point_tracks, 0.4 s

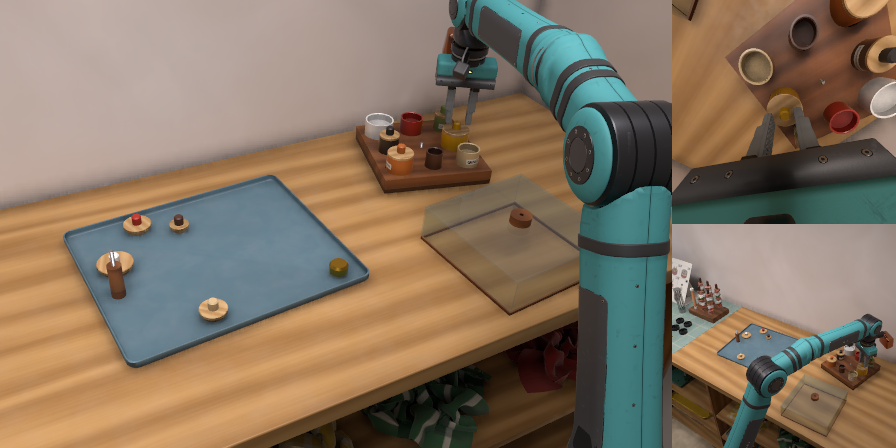R 244 -213 1418, -5 81 59, -99 -9 5, 28. Base. Camera 748, 4 -81 -59
0: (466.9, 58.9, 1.347)
1: (469.8, 116.8, 1.417)
2: (445.6, 114.8, 1.419)
base: (0.000, 0.000, 0.000)

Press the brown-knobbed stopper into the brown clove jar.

0: (437.8, 46.6, 1.296)
1: (443.2, 107.4, 1.365)
2: (416.1, 105.3, 1.368)
